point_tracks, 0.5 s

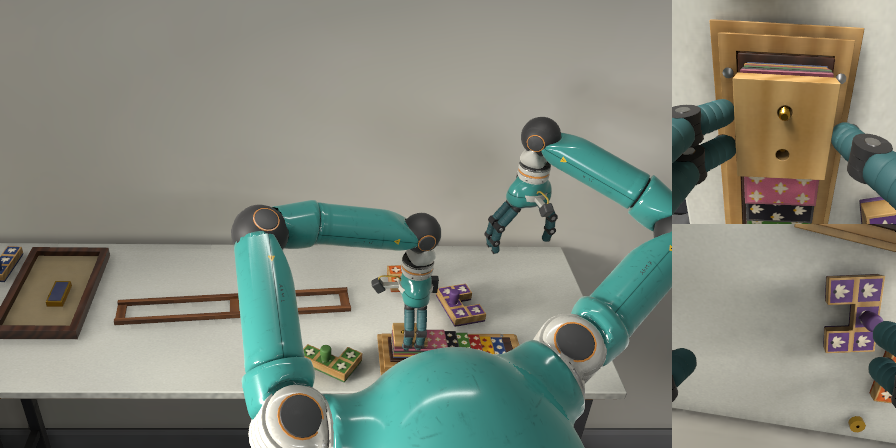R 374 31 1508, -3 83 56, -96 14 -25, 103, tips 0 -61 146, 12 59 147, -12 59 147. L 147 210 1461, -2 83 56, -2 -56 83, 55, tips 0 36 145, 12 -36 147, -12 -36 146. Base. Camera 1063, 2 -82 -57
0: (529.3, 187.9, 1.440)
1: (546.0, 234.0, 1.523)
2: (491.5, 242.6, 1.492)
3: (0.000, -0.061, 0.146)
4: (0.012, 0.059, 0.147)
5: (-0.012, 0.059, 0.147)
10: (414.7, 281.8, 1.394)
11: (407.7, 316.9, 1.492)
12: (411.6, 342.8, 1.430)
13: (0.000, 0.036, 0.145)
14: (0.012, -0.036, 0.147)
15: (-0.012, -0.036, 0.146)
base: (0.000, 0.000, 0.000)

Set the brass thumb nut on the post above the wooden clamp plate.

0: (488.4, 183.3, 1.500)
1: (500.9, 229.8, 1.576)
2: (459.5, 233.7, 1.561)
3: (0.000, -0.048, 0.146)
4: (0.012, 0.041, 0.147)
5: (-0.012, 0.041, 0.147)
10: (376.7, 266.9, 1.351)
11: (370.4, 302.1, 1.454)
12: (376.8, 332.7, 1.381)
13: (0.000, 0.043, 0.145)
14: (0.012, -0.042, 0.147)
15: (-0.012, -0.042, 0.146)
